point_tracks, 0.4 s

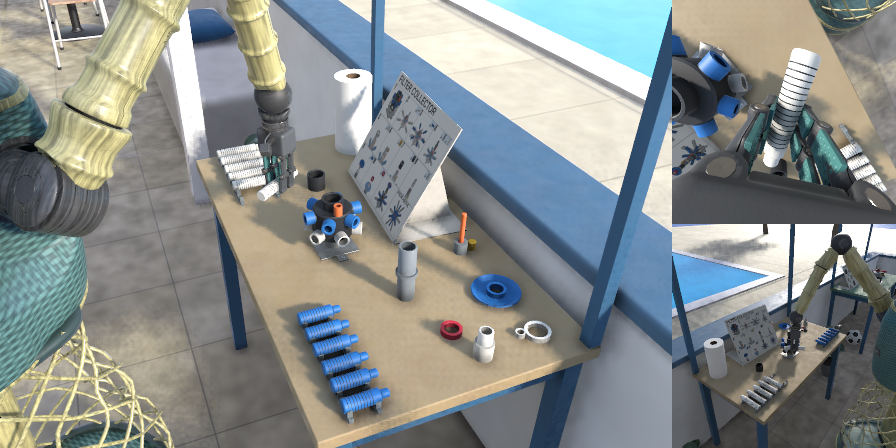R -141 -109 1599, 2 82 58, -84 -30 45, 28. Base. Camera 1775, -2 -82 -57
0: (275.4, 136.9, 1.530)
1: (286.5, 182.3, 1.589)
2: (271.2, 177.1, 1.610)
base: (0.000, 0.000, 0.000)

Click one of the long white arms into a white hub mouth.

0: (293.9, 144.1, 1.430)
1: (300.5, 190.0, 1.497)
2: (292.2, 189.1, 1.501)
